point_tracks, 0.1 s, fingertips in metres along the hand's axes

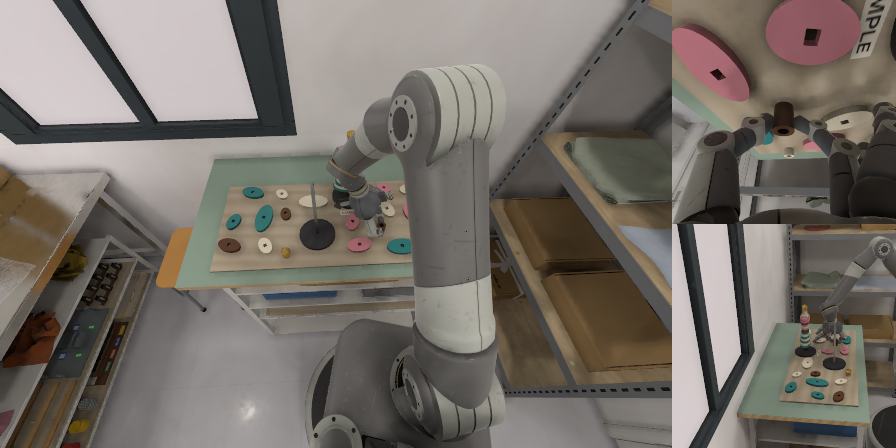R 148 5 868, 44 57 69, 19 -81 55, 24, tips 0 -25 175, 30 117 163, 0 22 177, -30 117 163. Base. Camera 768, 0 -56 -83
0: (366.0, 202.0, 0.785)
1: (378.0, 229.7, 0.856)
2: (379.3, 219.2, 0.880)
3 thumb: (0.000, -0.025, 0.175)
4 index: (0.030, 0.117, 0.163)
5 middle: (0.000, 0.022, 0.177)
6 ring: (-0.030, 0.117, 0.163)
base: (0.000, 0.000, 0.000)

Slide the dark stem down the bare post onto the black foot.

0: (366.0, 201.5, 0.783)
1: (378.3, 227.4, 0.858)
2: (379.2, 220.5, 0.874)
3 thumb: (0.000, -0.018, 0.173)
4 index: (0.030, 0.109, 0.169)
5 middle: (0.000, 0.012, 0.174)
6 ring: (-0.030, 0.109, 0.169)
